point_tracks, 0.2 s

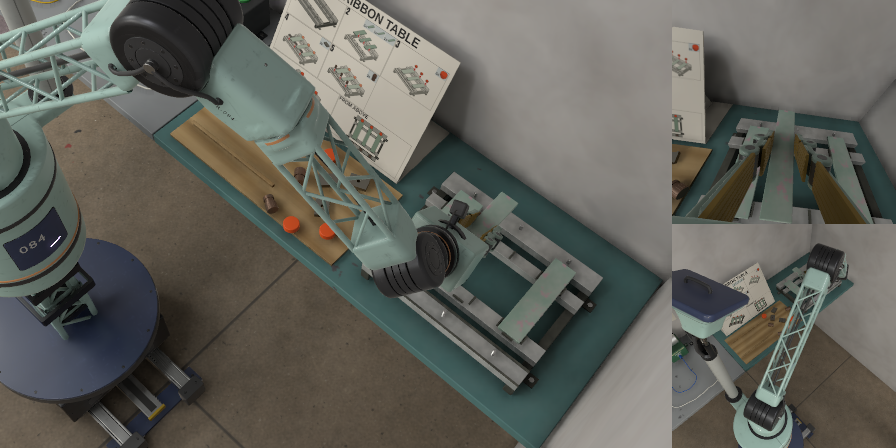R 269 6 1400, 48 -16 86, 75 59 -31, 39. Base. Camera 1349, 5 -51 -86
0: (457.3, 237.9, 1.297)
1: (466.5, 217.0, 1.409)
2: (492.0, 235.7, 1.391)
base: (0.000, 0.000, 0.000)

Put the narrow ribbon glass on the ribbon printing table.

0: (456.8, 237.1, 1.296)
1: (469.0, 218.4, 1.406)
2: (489.0, 233.1, 1.392)
base: (0.027, 0.000, 0.000)
